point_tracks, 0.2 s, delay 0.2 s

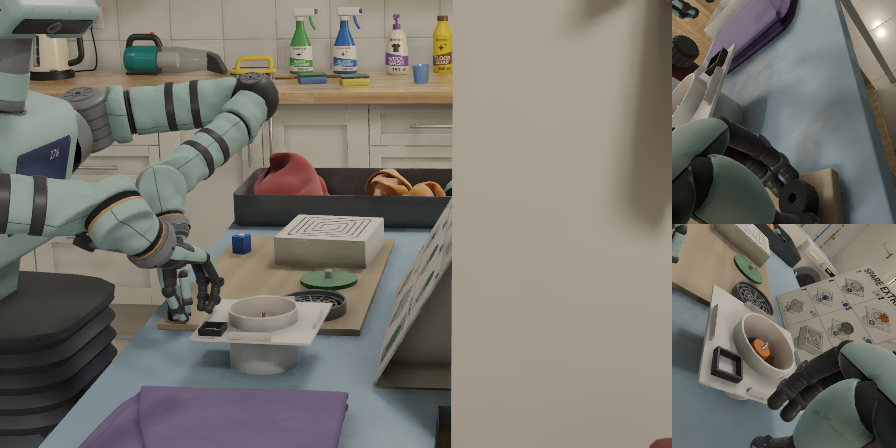R -185 111 1458, 13 92 37, 65 -36 67, 22, tips 12 22 104, 18 56 105, 3 57 105. L -253 136 1768, 2 97 26, -40 -23 89, 24, tips 13 -21 104, 18 -59 105, 3 -57 105. Base. Camera 1400, -2 -97 -25
0: (175.7, 223.5, 1.414)
1: (180.7, 315.0, 1.444)
2: (204.5, 301.7, 1.472)
3: (0.012, 0.022, 0.104)
4: (0.018, 0.056, 0.105)
5: (0.003, 0.057, 0.105)
10: (170.0, 235.7, 1.737)
11: (170.8, 304.8, 1.787)
12: (178.3, 313.1, 1.748)
13: (0.013, -0.021, 0.104)
14: (0.018, -0.059, 0.105)
15: (0.003, -0.057, 0.105)
base: (0.000, 0.000, 0.000)

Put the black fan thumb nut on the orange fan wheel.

0: (175.7, 223.5, 1.414)
1: (180.6, 315.0, 1.444)
2: (204.4, 301.7, 1.472)
10: (170.1, 235.9, 1.737)
11: (172.3, 306.5, 1.780)
12: (176.9, 311.6, 1.756)
13: (0.014, -0.036, 0.100)
14: (0.018, -0.048, 0.103)
15: (0.003, -0.051, 0.103)
